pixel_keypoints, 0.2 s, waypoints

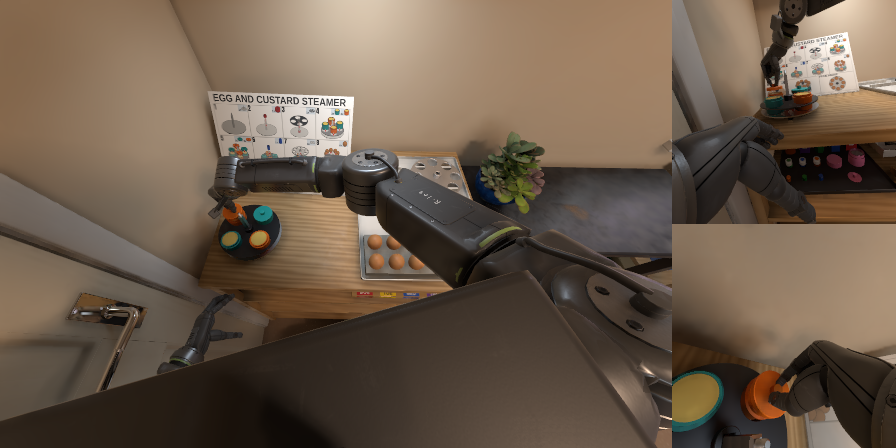R -307 -47 649, 1 49 87, -86 -44 26, 3, tips 13 27 105, 14 48 106, 6 38 53, -9 36 47, -19 35 42. L -264 239 582, 48 3 87, 33 92 -22, 81, tips 13 10 103, 18 -89 104, 3 -90 105, -11 -90 102, -24 -88 86. Base. Head -15 60. Camera 632, 0 -50 -87

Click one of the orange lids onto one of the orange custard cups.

R377440529398481526395478522t501512497i502488496m500500500r501499500l501499501 L349663500403665501394607500 B500500500 E501500
